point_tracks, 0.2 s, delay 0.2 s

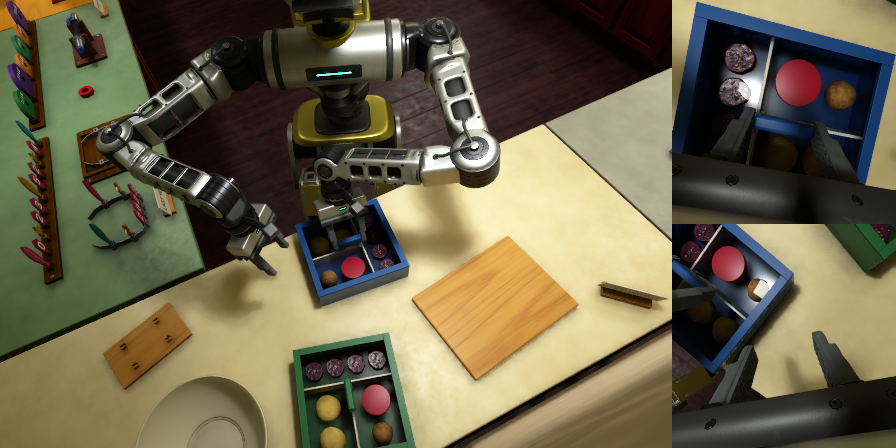R -130 72 907, 41 58 71, -32 81 -48, 59. L 31 38 994, 20 79 57, -95 31 -10, 59. Base. Camera 940, -9 -53 -84
0: (244.7, 224.3, 0.822)
1: (282.6, 240.8, 0.926)
2: (268.3, 271.9, 0.888)
10: (337.9, 197.1, 0.925)
11: (332.2, 244.0, 0.991)
12: (363.5, 233.5, 0.998)
base: (0.000, 0.000, 0.000)

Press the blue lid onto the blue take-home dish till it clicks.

0: (245.0, 224.5, 0.823)
1: (282.8, 241.0, 0.927)
2: (268.5, 272.1, 0.889)
10: (338.1, 196.6, 0.924)
11: (324.1, 246.4, 0.987)
12: (371.9, 230.4, 0.999)
